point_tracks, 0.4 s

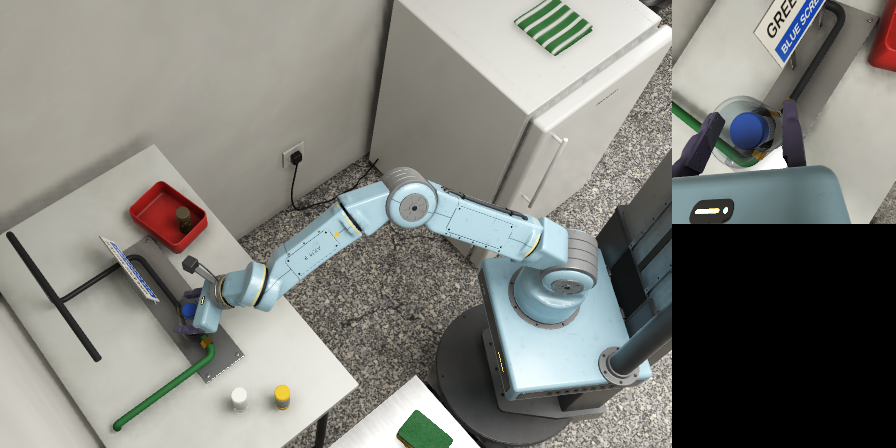R -300 150 1584, -80 16 58, 17 -87 47, 67. Base. Camera 1583, 5 -49 -87
0: (231.0, 289.9, 1.515)
1: (183.2, 315.8, 1.564)
2: (194.2, 277.2, 1.605)
base: (0.000, 0.000, 0.000)

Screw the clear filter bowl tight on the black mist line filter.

0: (225.1, 273.8, 1.532)
1: (185.5, 317.4, 1.563)
2: (179.2, 279.1, 1.602)
